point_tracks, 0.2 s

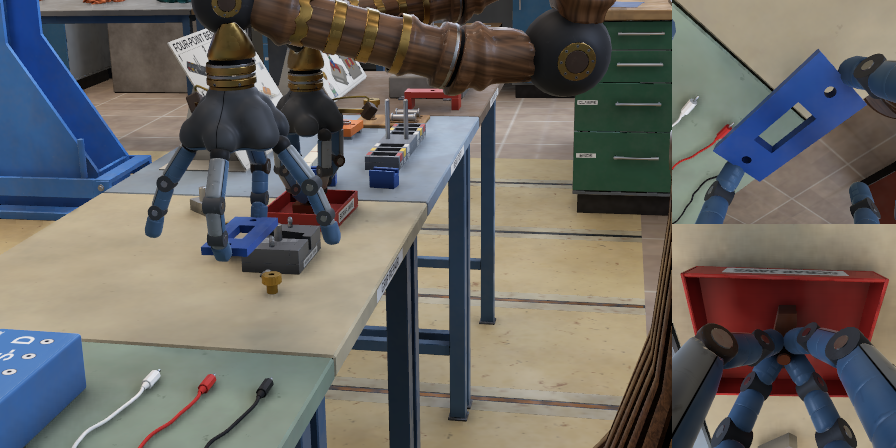R -44 -56 1944, 4 96 29, -86 18 -48, 9, tips 0 -14 178, 14 0 180, 0 14 179, -14 0 180. L -118 7 1392, 4 96 29, 24 -29 93, 121, tips 0 72 179, 116 0 177, 0 -70 178, -115 0 177. Base. Camera 1352, -4 -96 -29
0: (306.4, 122.6, 1.910)
1: (316.5, 189.2, 1.951)
2: (302.2, 191.8, 1.937)
3: (0.000, -0.014, 0.178)
4: (0.014, 0.000, 0.180)
5: (0.000, 0.014, 0.179)
6: (-0.014, 0.000, 0.180)
10: (234.1, 134.1, 1.357)
11: (257.2, 212.8, 1.457)
12: (221.4, 246.3, 1.326)
13: (0.000, 0.072, 0.179)
14: (0.116, 0.000, 0.177)
15: (0.000, -0.070, 0.178)
16: (-0.115, 0.000, 0.177)
base: (0.000, 0.000, 0.000)

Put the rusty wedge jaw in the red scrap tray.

0: (306.4, 122.6, 1.910)
1: (317.0, 189.1, 1.951)
2: (301.9, 191.9, 1.937)
3: (0.000, -0.015, 0.178)
4: (0.014, 0.000, 0.179)
5: (0.000, 0.016, 0.179)
6: (-0.014, 0.000, 0.179)
10: (234.1, 133.7, 1.357)
11: (255.6, 213.9, 1.451)
12: (223.5, 244.0, 1.333)
13: (0.000, 0.048, 0.175)
15: (0.000, -0.036, 0.171)
